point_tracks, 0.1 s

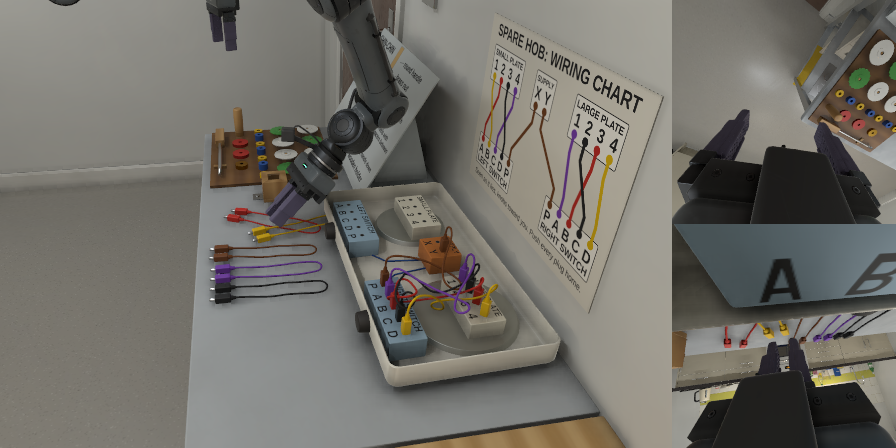R -112 -17 1027, -67 73 15, 37 50 -78, 17. L -299 -490 1457, -1 84 54, 49 47 -73, 94. Base. Camera 589, 1 -84 -54
0: (317.8, 166.8, 1.009)
1: (273.1, 209.5, 1.041)
2: (278.6, 219.0, 1.013)
10: (218.6, -7.6, 1.392)
11: (230.8, 45.3, 1.415)
12: (216.3, 35.6, 1.498)
base: (0.000, 0.000, 0.000)

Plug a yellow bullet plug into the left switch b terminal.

0: (314.4, 169.2, 1.011)
1: (270.1, 212.5, 1.042)
2: (276.2, 222.0, 1.013)
